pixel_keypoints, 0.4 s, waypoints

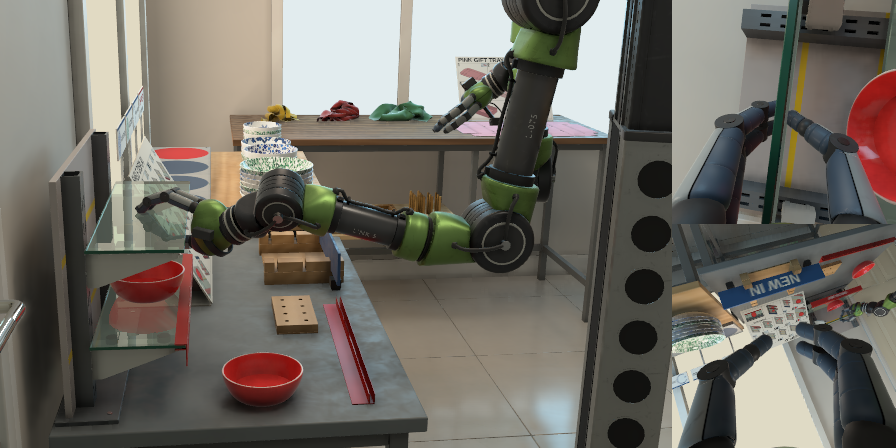R 248 -229 2001, -75 61 -25, 29 -4 -95, 25, tips 0 -22 145, 12 21 146, -12 20 146. L -304 -19 1393, -94 -22 27, -14 94 30, 0, tips 0 9 144, 12 -6 146, -12 -6 145. Base. Camera 591, 2 -96 -28

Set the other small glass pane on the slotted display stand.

R641308500600354502610350498t500500500i500500500m500500500 L379506500312493501313470500t500503500i500496501m500496500 B500500500
